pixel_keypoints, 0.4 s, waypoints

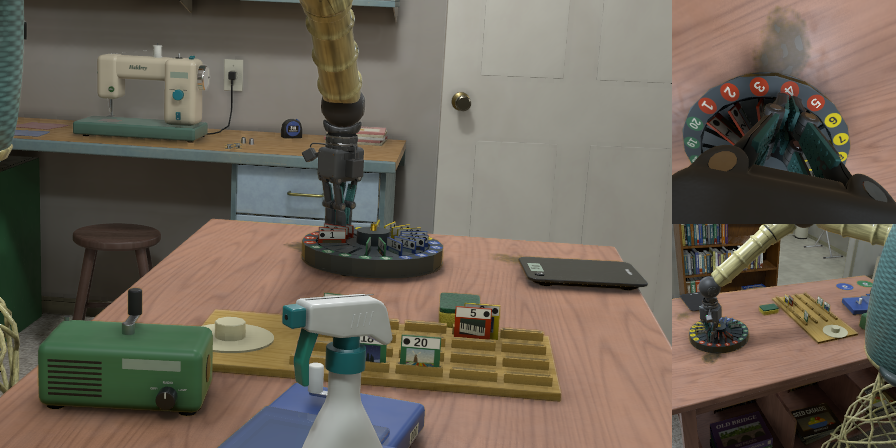R 5 -7 2130, -4 98 21, 70 -12 70, 2. Base. Camera 1271, 4 -98 -21

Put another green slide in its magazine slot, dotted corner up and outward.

R504402499494492497508488502 B500500500
